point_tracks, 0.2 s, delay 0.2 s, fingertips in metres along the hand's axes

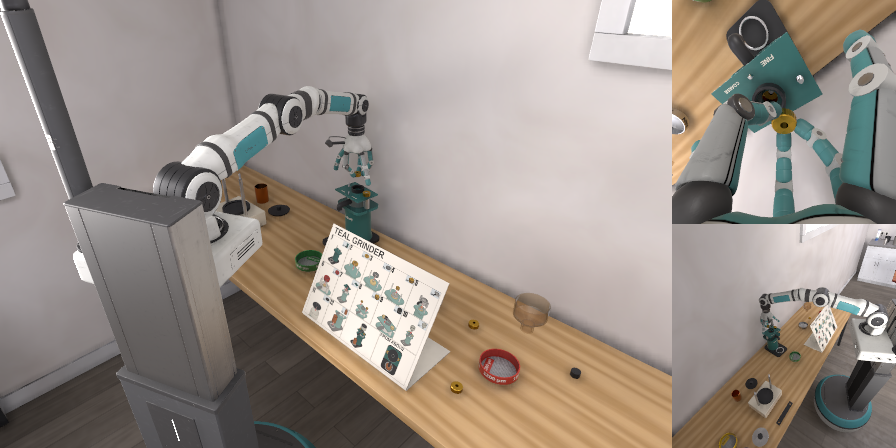R 78 -189 1707, 4 86 51, 79 -34 50, 21, tips 0 -18 146, 89 -29 145, 11 15 146, -11 15 146, -99 -32 140. Base. Camera 983, -4 -86 -51
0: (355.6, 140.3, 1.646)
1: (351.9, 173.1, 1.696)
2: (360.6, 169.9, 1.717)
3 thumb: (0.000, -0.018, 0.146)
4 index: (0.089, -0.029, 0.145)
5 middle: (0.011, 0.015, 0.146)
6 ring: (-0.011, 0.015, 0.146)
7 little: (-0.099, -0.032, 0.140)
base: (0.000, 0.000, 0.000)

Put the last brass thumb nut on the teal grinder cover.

0: (350.4, 144.1, 1.675)
1: (348.5, 175.6, 1.729)
2: (354.1, 173.5, 1.743)
3 thumb: (0.000, -0.006, 0.139)
5 middle: (0.004, 0.004, 0.139)
6 ring: (-0.004, 0.006, 0.140)
7 little: (-0.100, -0.033, 0.140)
